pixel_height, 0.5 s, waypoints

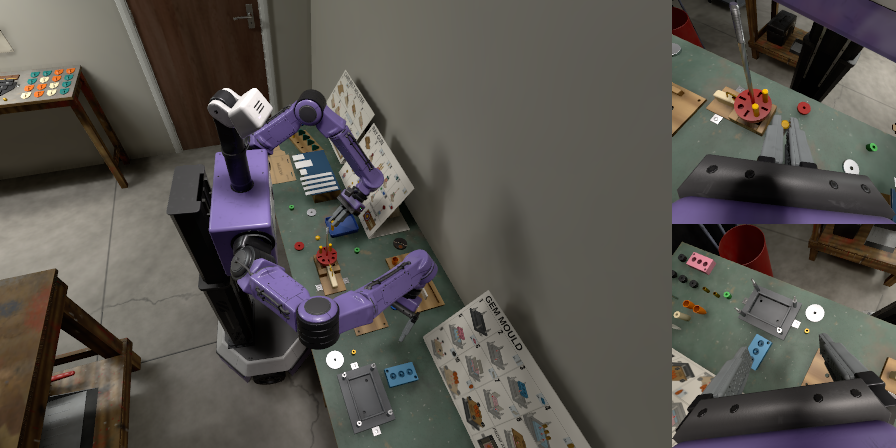R 189 966 406, -33 83 -45, -80 0 60, 94. L 33 1011 828, -63 65 -43, -57 0 82, 10. Base. Camera 1171, 3 78 63, 100 -4 0

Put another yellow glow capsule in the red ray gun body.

R387324205 L336244141500475500490 B500500501
